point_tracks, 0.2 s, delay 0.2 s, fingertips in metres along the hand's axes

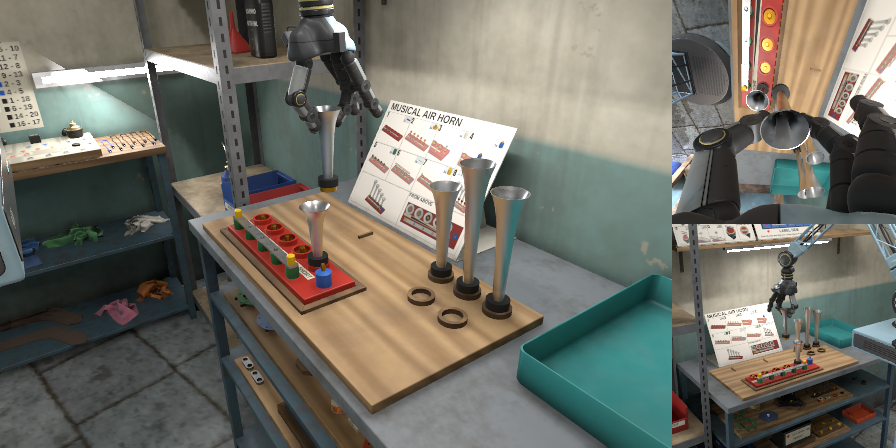R -19 -198 913, 8 89 44, 78 -33 53, 29, tips 0 -28 175, 30 94 176, 0 25 177, -30 102 174. Base. Camera 523, -4 -91 -42
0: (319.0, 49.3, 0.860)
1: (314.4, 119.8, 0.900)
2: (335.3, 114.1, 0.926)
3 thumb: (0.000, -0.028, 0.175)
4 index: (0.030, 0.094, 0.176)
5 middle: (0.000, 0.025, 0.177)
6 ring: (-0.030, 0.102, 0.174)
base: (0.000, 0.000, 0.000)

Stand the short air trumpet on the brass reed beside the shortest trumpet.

0: (291.8, 76.5, 0.883)
1: (293.5, 143.2, 0.926)
2: (304.1, 137.8, 0.951)
3 thumb: (0.000, -0.013, 0.170)
4 index: (0.030, 0.094, 0.177)
5 middle: (0.000, -0.001, 0.167)
6 ring: (-0.030, 0.108, 0.170)
